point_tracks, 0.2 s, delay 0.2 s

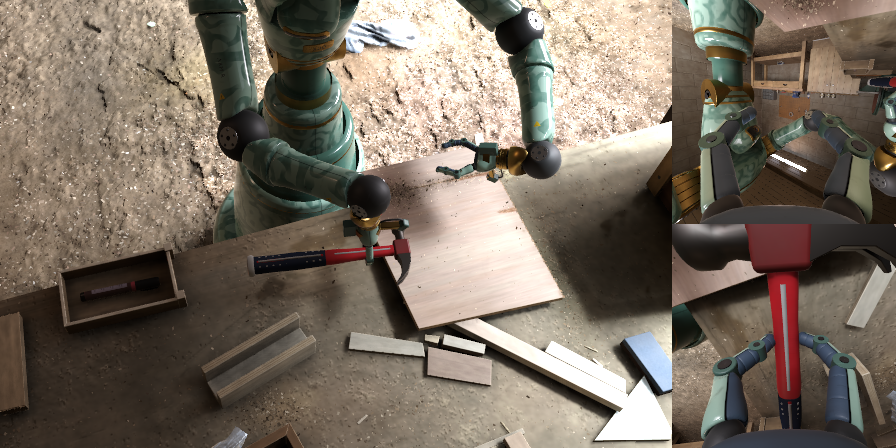R 53 46 1339, 1 51 86, 12 85 -51, 16, tips 0 -11 95, 0 15 96. L 197 -121 1406, -92 -6 38, -27 81 -52, 44, tips 0 28 96, 0 -27 97. Camera 1272, 5 -52 -85
0: (367.2, 213.4, 1.236)
1: (364.2, 240.9, 1.348)
2: (367.2, 258.8, 1.330)
3: (0.000, -0.011, 0.095)
4: (0.000, 0.015, 0.096)
10: (509.9, 158.2, 1.360)
11: (439.8, 170.0, 1.389)
12: (446.7, 143.0, 1.423)
13: (0.000, 0.028, 0.096)
14: (0.000, -0.027, 0.097)

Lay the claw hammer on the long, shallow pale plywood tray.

0: (305.5, 213.4, 1.226)
1: (306.9, 244.8, 1.335)
2: (308.6, 255.2, 1.324)
3: (0.000, 0.015, 0.075)
4: (0.000, -0.023, 0.065)
10: (509.8, 158.1, 1.360)
11: (439.6, 170.1, 1.389)
12: (446.6, 142.8, 1.423)
14: (0.000, -0.028, 0.097)
